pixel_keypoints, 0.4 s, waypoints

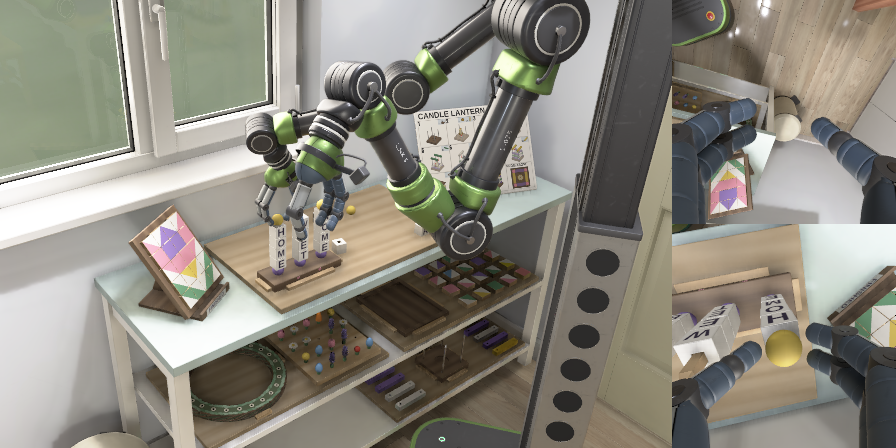R -145 -18 1776, -13 90 42, -82 14 -56, 34, tips 0 -26 145, 12 25 146, -12 25 147. L -35 2 1164, -10 88 47, -61 32 -72, 43, tips 0 30 146, 12 -30 146, -12 -29 146. Base. Camera 1075, 3 -87 -49

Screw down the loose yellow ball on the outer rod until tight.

R440419504440480508441494493t500500500i500500500m500500500 L484400500466509502488492498t500500500i500500500m500501500 B500500500
